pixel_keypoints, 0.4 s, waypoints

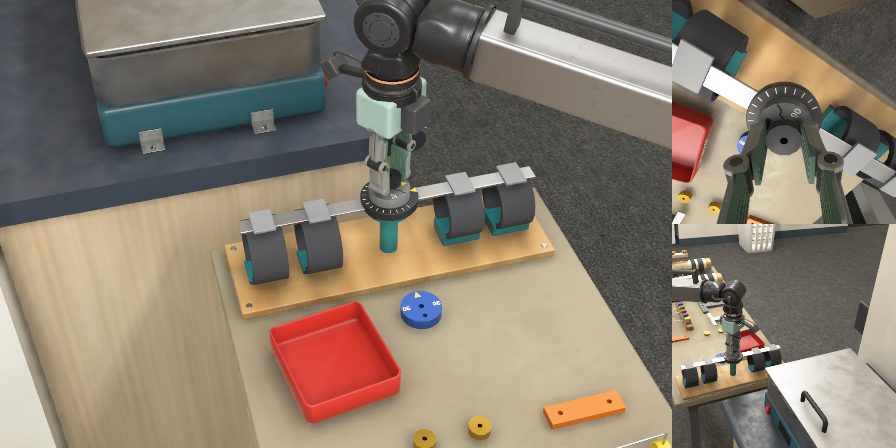R 67 -63 1295, 2 73 68, 65 -52 55, 29. Camera 975, -2 -73 -68

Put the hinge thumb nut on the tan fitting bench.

R554306500529422512576425488
